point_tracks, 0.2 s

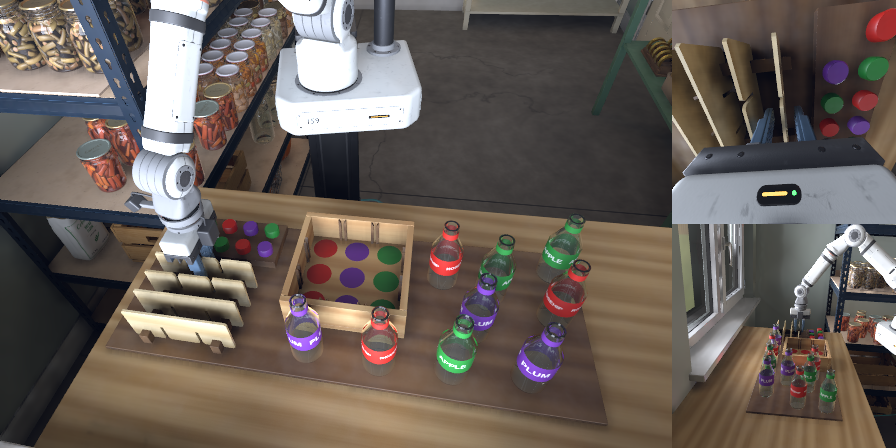R -244 76 825, 5 68 73, 18 -72 67, 29. Camera 702, -5 -68 -73
0: (184.4, 219.3, 0.737)
1: (198.6, 274.2, 0.809)
2: (208.5, 253.8, 0.841)

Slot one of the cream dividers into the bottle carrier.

0: (184.5, 219.5, 0.738)
1: (201.6, 268.2, 0.818)
2: (205.7, 259.8, 0.832)
